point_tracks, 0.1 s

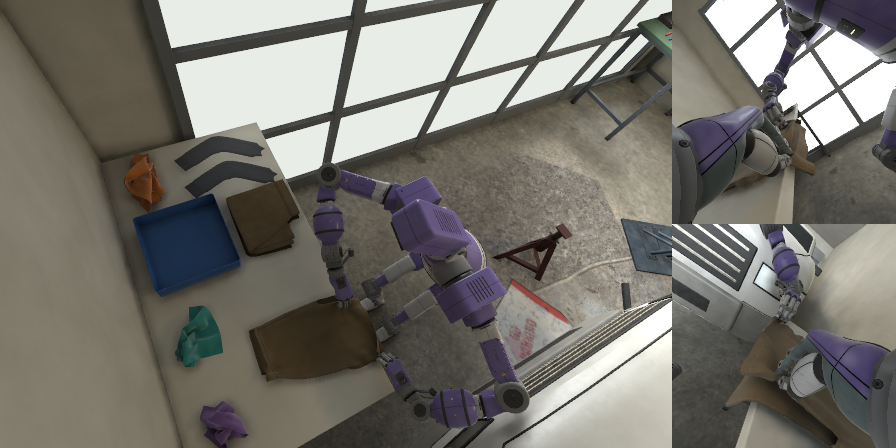R 32 306 1497, -4 66 75, 39 70 -59, 0, tips 15 49 121, 24 59 126, 3 57 126, -13 54 122. L 184 508 1419, -41 -8 91, 33 92 23, 0, tips 14 -44 122, 20 -56 125, 4 -57 126, -13 -53 122. Base. Camera 1469, 15 -46 -87
0: (344.8, 283.8, 1.407)
1: (341.9, 298.1, 1.503)
2: (344.0, 302.3, 1.491)
3: (0.015, 0.049, 0.121)
4: (0.024, 0.059, 0.126)
5: (0.003, 0.057, 0.126)
6: (-0.013, 0.054, 0.122)
10: (402.3, 372.1, 1.310)
11: (384.7, 360.4, 1.421)
12: (383.1, 356.0, 1.417)
13: (0.014, -0.044, 0.122)
14: (0.020, -0.056, 0.125)
15: (0.004, -0.057, 0.126)
16: (-0.013, -0.053, 0.122)
base: (0.000, 0.000, 0.000)

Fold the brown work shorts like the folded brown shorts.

0: (344.6, 283.8, 1.409)
1: (341.0, 296.5, 1.510)
2: (344.6, 303.7, 1.489)
3: (0.016, 0.029, 0.125)
4: (0.021, 0.062, 0.125)
5: (0.004, 0.063, 0.125)
6: (-0.013, 0.062, 0.121)
10: (402.0, 372.0, 1.311)
11: (385.1, 362.0, 1.424)
12: (382.3, 354.3, 1.416)
13: (0.015, -0.030, 0.124)
14: (0.021, -0.063, 0.125)
15: (0.004, -0.063, 0.126)
16: (-0.013, -0.061, 0.122)
